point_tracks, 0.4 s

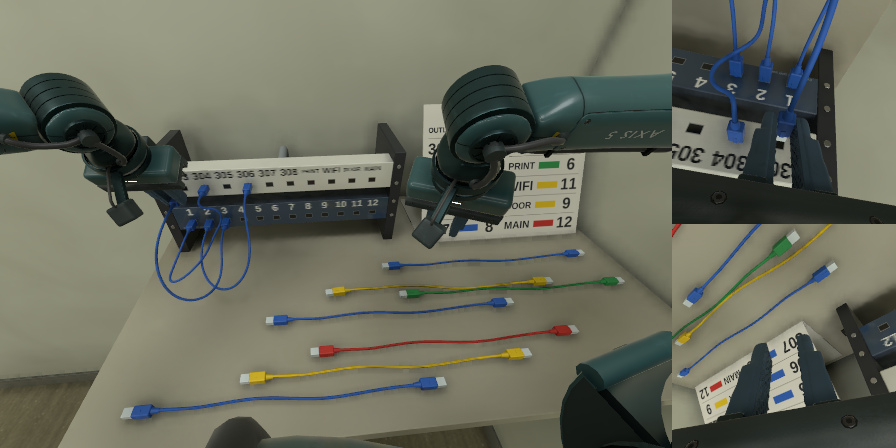R 161 2 421, 17 45 88, -92 -24 30, 23. L -284 -47 488, -4 32 95, -100 5 -5, 13. Base. Head -17 39. Camera 445, 0 -78 -63
0: (459.7, 177.2, 0.316)
1: (456.8, 227.6, 0.415)
2: (427.2, 220.7, 0.428)
10: (126.8, 159.3, 0.375)
11: (162.9, 196.7, 0.487)
12: (182.4, 195.9, 0.489)
base: (0.000, 0.000, 0.000)
head: (-0.301, 0.681)

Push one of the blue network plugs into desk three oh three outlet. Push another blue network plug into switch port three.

0: (459.8, 177.4, 0.316)
1: (457.4, 228.1, 0.414)
2: (427.8, 221.1, 0.428)
10: (127.9, 158.2, 0.377)
11: (165.3, 195.9, 0.489)
12: (181.1, 195.3, 0.491)
